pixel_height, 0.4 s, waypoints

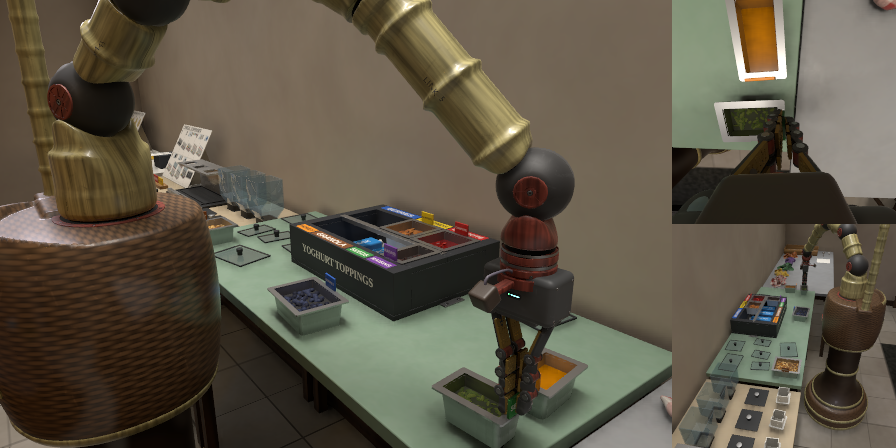R 220 409 561, 1 100 0, 63 -1 -78, 3. Base. Camera 491, -1 29 96, 100 3 0

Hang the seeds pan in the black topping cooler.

R477280202502537501498 B500500500
